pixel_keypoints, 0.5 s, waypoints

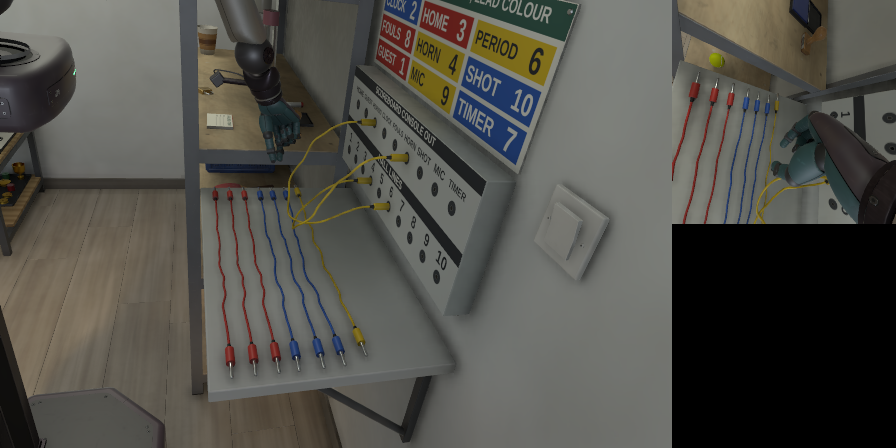R -136 -156 1093, 5 98 19, 25 -20 95, 13, tips 15 27 124, 15 67 125, 7 43 74, -10 40 66, -22 39 60. Base. Camera 607, 13 -85 -51

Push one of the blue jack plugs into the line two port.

R435350534421419571434415567t500500500i499500500m500500500r500500500l500500500 B500500500
